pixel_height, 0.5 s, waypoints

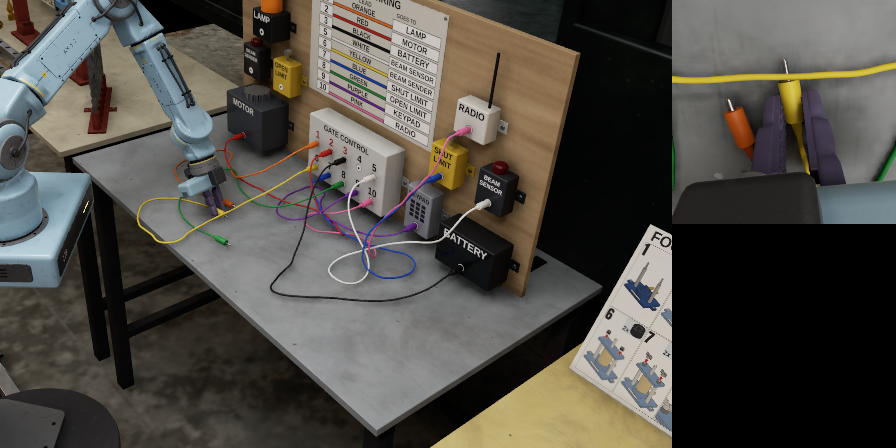R -222 989 1569, 33 90 -28, -63 -1 -78, 12. Base. Camera 1004, 3 55 84, 100 -5 0

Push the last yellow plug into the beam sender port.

R209199021500500500488 B500500500
